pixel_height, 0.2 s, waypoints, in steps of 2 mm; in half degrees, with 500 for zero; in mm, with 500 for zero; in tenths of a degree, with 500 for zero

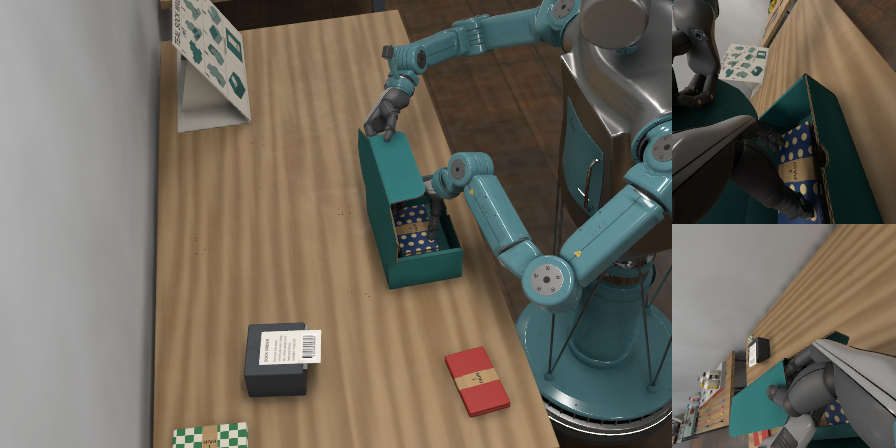R 30 1109 1340, 17 0 -99, -74 66 -13, 3, tips 25 41 121, 21 58 124, 5 60 124. L 82 1274 1267, -23 95 -19, 66 2 -75, 84, tips 14 2 125, 20 -97 125, 4 -97 125. Base. Camera 2119, -5 71 71, 100 7 0

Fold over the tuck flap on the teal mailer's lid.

R386143503501499498506t492496502i500502501m500502501 L414223420499499498500t502500500i501500500m500501500 B500500500
